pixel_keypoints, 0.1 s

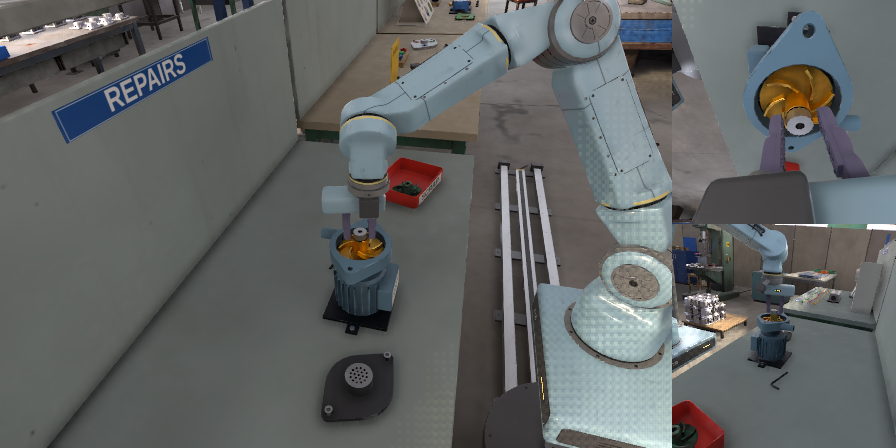R 58 13 739, 5 80 60, -100 3 5, 32. Camera 648, -6 -79 -61

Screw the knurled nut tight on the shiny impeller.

R530421503539506507520511498
